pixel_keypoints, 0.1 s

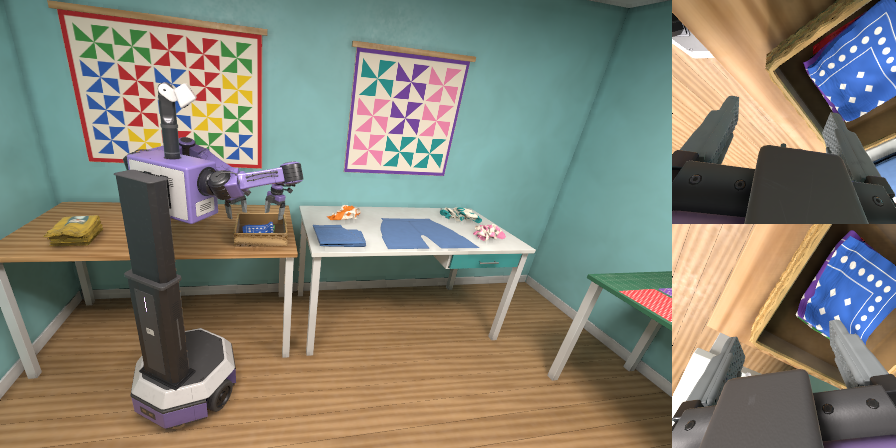R -343 -55 1784, -21 89 41, -81 -39 44, 90. L -532 -58 1744, -1 89 45, 56 -37 75, 90. Base. Camera 881, 9 -91 -39

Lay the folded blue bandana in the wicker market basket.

R439454496444489496429478496 L397451496408477496392488496 B457500500
